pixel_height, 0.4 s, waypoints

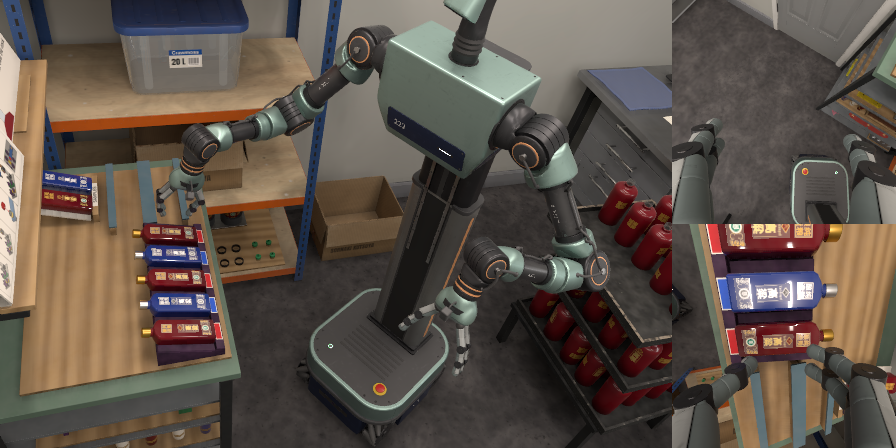R -281 1175 1162, -30 95 -9, -91 -31 -28, 52, tips 0 -38 146, 12 33 147, -12 31 147. L 349 1080 725, -30 90 -32, -73 0 68, 126, tips 0 75 145, 12 -74 147, -12 -74 147. Base. Camera 1331, 9 71 70, 99 -13 0

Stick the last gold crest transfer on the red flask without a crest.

R188190219495500514527t500489500i500516499m500517499 L431345252 B500500500
